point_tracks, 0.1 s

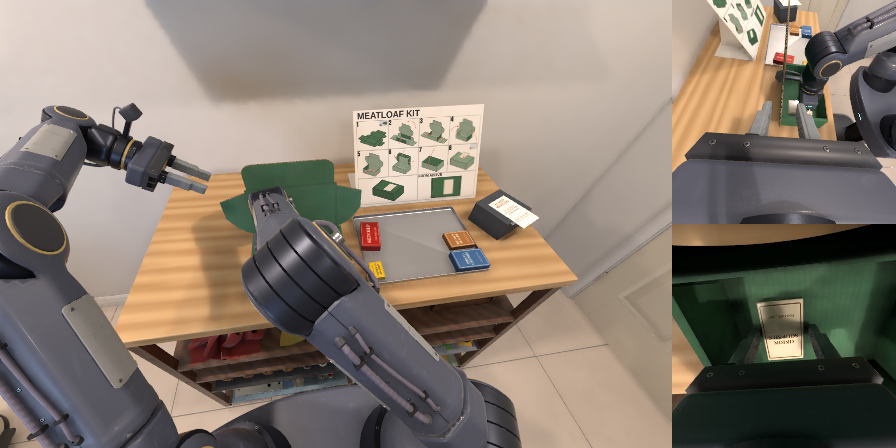R -137 113 717, 1 68 73, 99 -10 9, 70. L -291 -92 581, 82 31 49, 14 72 -69, 35. Base. Head -8 47. Camera 624, 0 -68 -73
0: (276.7, 236.2, 0.629)
1: (267.2, 266.9, 0.713)
2: (300.9, 263.1, 0.720)
10: (136.3, 156.7, 0.522)
11: (198.6, 188.5, 0.562)
12: (203.9, 173.2, 0.599)
base: (0.000, 0.000, 0.000)
head: (-0.140, 0.821)

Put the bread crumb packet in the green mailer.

0: (275.1, 221.8, 0.592)
1: (265.2, 255.8, 0.676)
2: (300.7, 251.9, 0.684)
10: (136.3, 156.7, 0.522)
11: (198.6, 188.5, 0.562)
12: (203.8, 173.2, 0.599)
